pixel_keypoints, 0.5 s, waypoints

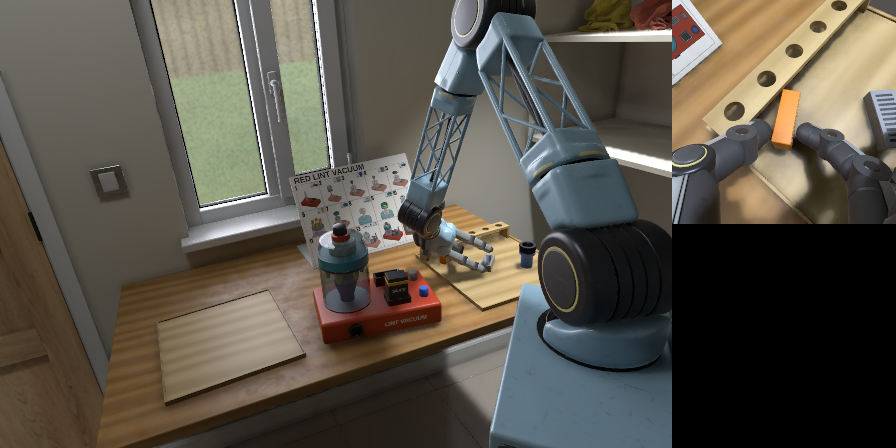R 318 77 1361, 41 36 84, 84 20 -50, 24, tips 0 -25 176, 30 125 157, 0 22 178, -30 122 159. Base. Camera 699, -10 -91 -40

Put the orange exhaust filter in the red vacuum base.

R597521502603539498609542506t500511497i500494505m500484495r500497502 B500500500
